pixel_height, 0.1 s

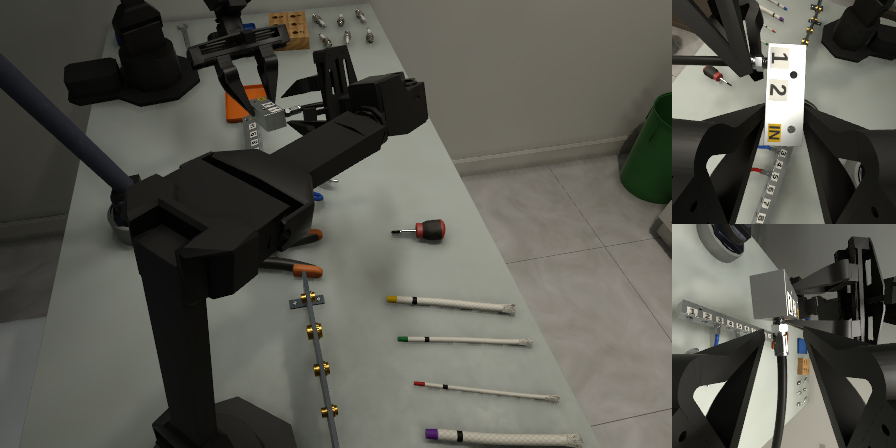R -63 430 588, -73 42 54, -18 -88 45, 35. L -114 439 608, 33 71 -62, -88 -1 -48, 30. Camera 672, 0 76 65, 100 0 0

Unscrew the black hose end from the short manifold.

R292107245472499482499 L260105232500500500496
